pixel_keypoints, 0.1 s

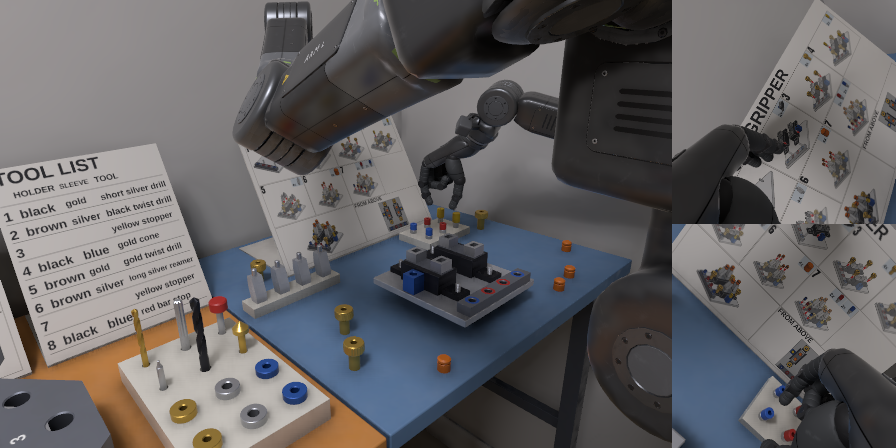R 211 -46 980, 5 94 35, -76 -19 62, 22, tips 15 21 124, 15 72 125, 6 43 74, -10 40 66, -22 39 59. L -55 -164 926, 4 93 35, 4 35 -93, 96, tips 15 12 123, 21 -106 124, 4 -106 125, -13 -107 122, -28 -104 102. Base. Camera 425, -4 -93 -36

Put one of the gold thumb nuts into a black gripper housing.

R623376551629464543613456554t500499500i500501500m500500500r500501500l500500500 L466271500t500500500i500500500m500500500r500500500l500500500 B500500500
